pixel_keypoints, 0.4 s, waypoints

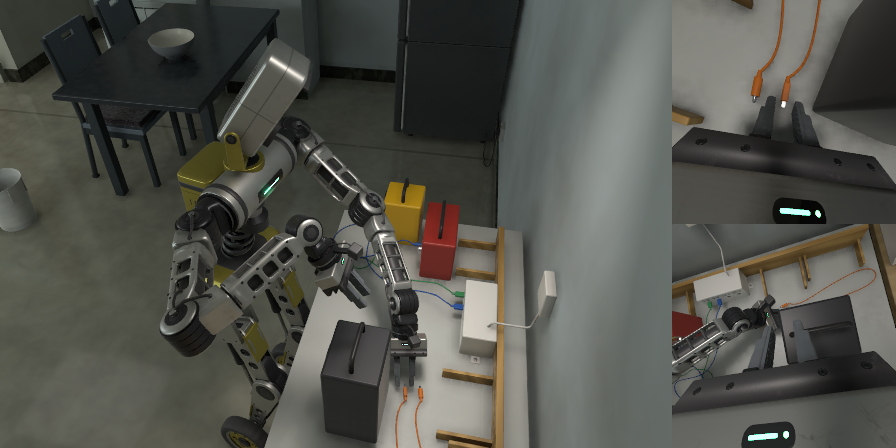R 57 158 1193, 58 69 43, -25 65 -72, 26. L 177 405 1422, 2 99 12, -100 1 7, 24. Base. Camera 1274, -3 -75 -66

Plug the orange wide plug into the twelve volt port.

R493552500 L567669501559736501575736501 B500500500
